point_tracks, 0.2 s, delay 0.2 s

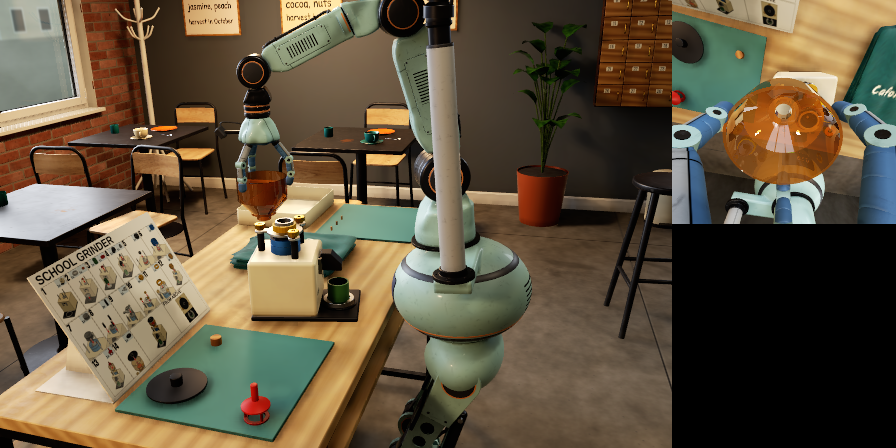R -175 -105 1473, 3 95 32, 57 -28 78, 114, tips 0 -67 147, 57 31 147, -55 31 147. Base. Camera 738, -3 -94 -33
0: (257.5, 128.3, 1.434)
1: (242.0, 185.2, 1.421)
2: (279.1, 172.5, 1.525)
3: (0.000, -0.067, 0.147)
4: (0.057, 0.031, 0.147)
5: (-0.055, 0.031, 0.147)
base: (0.000, 0.000, 0.000)

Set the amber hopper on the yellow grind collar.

0: (276.3, 125.4, 1.481)
1: (263.8, 179.9, 1.474)
2: (294.5, 168.8, 1.566)
3: (0.000, -0.052, 0.149)
4: (0.035, 0.018, 0.147)
5: (-0.034, 0.018, 0.147)
